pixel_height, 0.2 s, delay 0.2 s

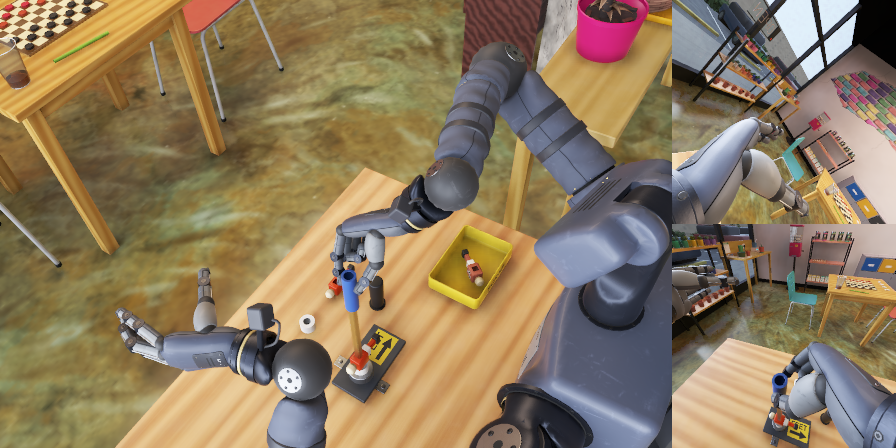R -54 779 546, -30 83 -46, -82 2 58, 8, tips 15 29 124, 16 60 125, 6 45 63, -11 43 56, -22 42 51. L -297 680 468, -51 4 86, 86 -2 51, 96, tips 15 12 123, 21 -106 124, 4 -106 125, -13 -107 122, -28 -104 102. Camera 1082, -7 76 65, 100 10 0

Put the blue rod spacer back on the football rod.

R352306229500500500492t502520494i503483493m500500500r500500500l500500500 L164295401
